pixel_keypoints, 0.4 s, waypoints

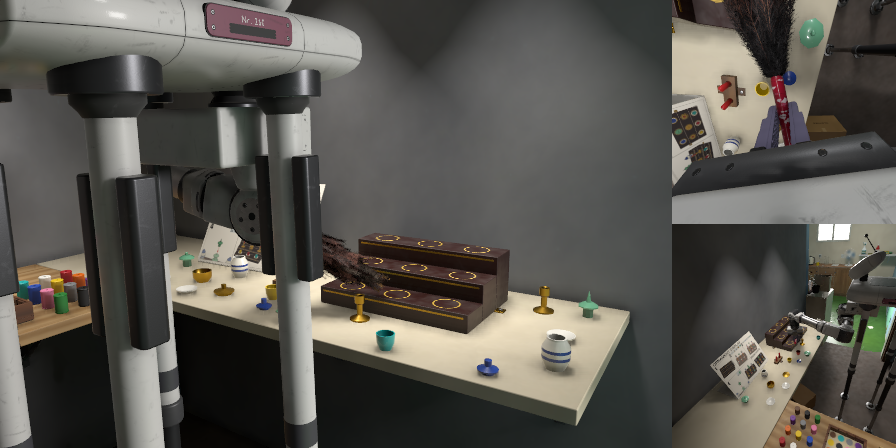R -174 2 1395, 2 99 16, -26 16 -95, 14. Base. Camera 485, -2 -98 -20

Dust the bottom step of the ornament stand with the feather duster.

R451460474462532462458535472 B500500500
